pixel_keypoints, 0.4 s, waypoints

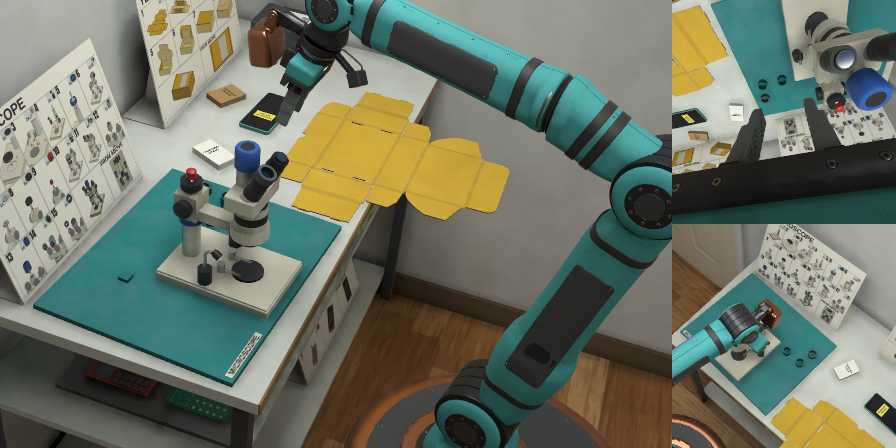R -77 -191 1582, -37 67 64, -37 53 -77, 44. Camera 1158, 10 -78 -62

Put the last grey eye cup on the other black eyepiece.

R410248585409321579394344582
